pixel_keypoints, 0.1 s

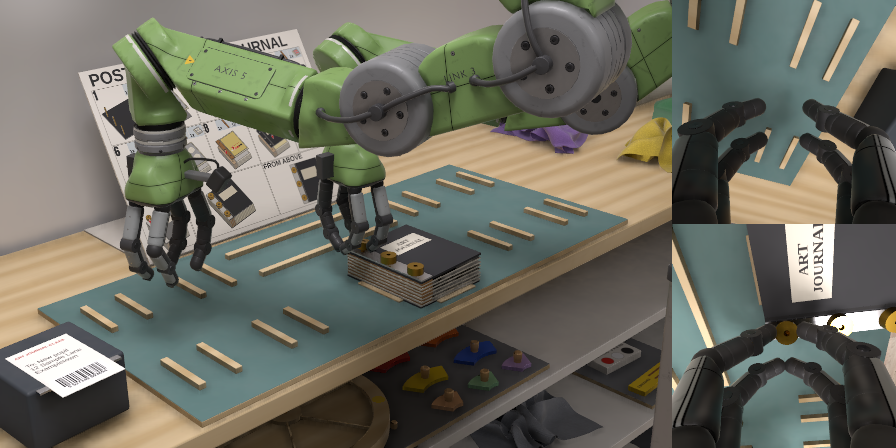R 23 23 1403, 2 92 38, 60 29 -74, 16, tips 18 -13 146, 18 19 147, -18 8 144, -18 -7 144. L -200 49 1245, 2 92 39, -48 35 -81, 32, tips 18 24 147, 18 -24 146, -18 -24 147, -18 24 146. Base. Camera 626, -2 -92 -38

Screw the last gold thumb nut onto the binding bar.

R512397507513516504515525509t501503499i499494498m500502501r500498501 L328421500323572500349547500t500499500i500499501m500500500r500499500 B500500500
